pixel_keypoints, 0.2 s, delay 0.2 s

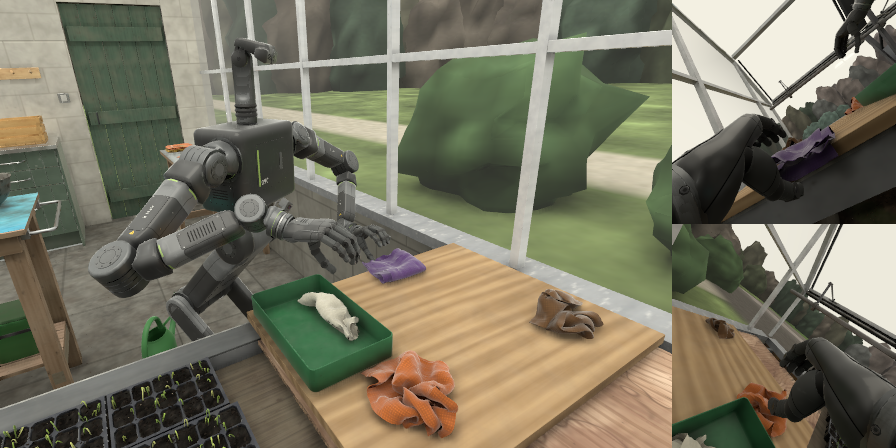R 15 81 860, 58 81 13, 75 -47 -46, 50, tips 15 14 124, 21 79 125, 4 79 126, -12 80 122, -27 81 109. L 138 94 1355, 46 72 -52, -22 66 71, 75, tips 15 -2 124, 21 -92 126, 4 -92 125, -13 -92 122, -27 -92 108. Base. Camera 1379, -4 -93 -36

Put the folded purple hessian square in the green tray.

R474487500493565502520543498t500500500i500500500m500500500r500500500l500500500 L524510498537562501546534495t500500500i500500500m500500500r500500500l500498500 B500500500
